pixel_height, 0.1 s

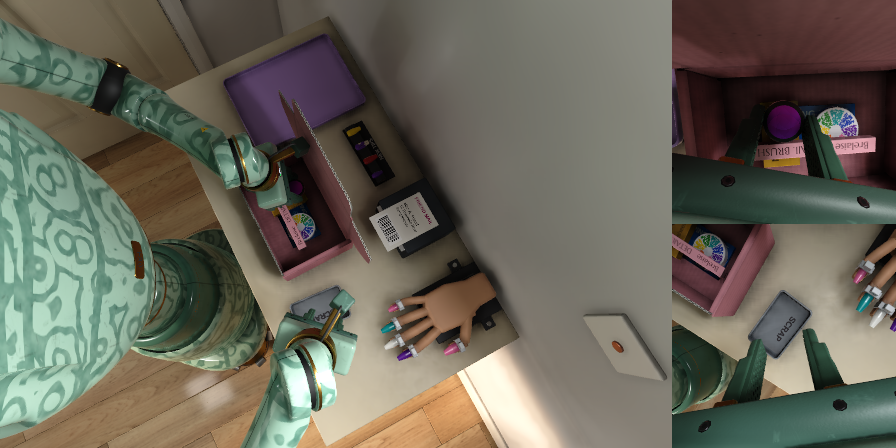R -22 733 -5, 10 94 32, 95 1 -30, 37. L -88 825 255, 34 94 8, 21 1 -98, 38. Base. Camera 897, 0 98 21, 100 0 0

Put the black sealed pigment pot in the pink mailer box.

R323320164 L294189056500500500496 B500500500
